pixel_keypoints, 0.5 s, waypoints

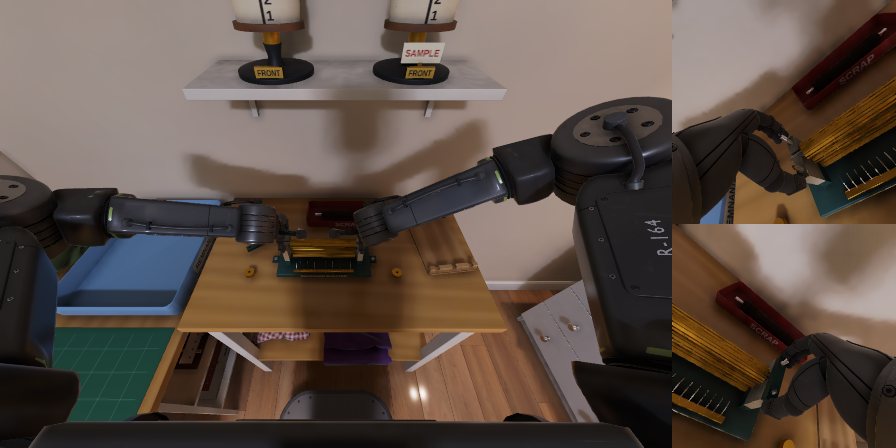R 72 43 606, 1 66 75, 11 -75 65, 54, tips 13 6 105, 20 74 105, 5 72 105, -9 34 52, -18 33 47. L -143 42 606, 0 65 76, 9 75 -65, 53, tips 13 -6 104, 19 -72 105, 5 -72 105, -8 -34 56, -18 -33 50. Base. Head 0 49. Camera 587, 0 -66 -75

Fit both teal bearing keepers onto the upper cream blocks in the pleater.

R530475501525536509526509493t501507500i499492500m500500500r500500499l500501499 L435460454444526465446497458t500500500i500501500m500500500r500500500l500500500 B500500500 E501500
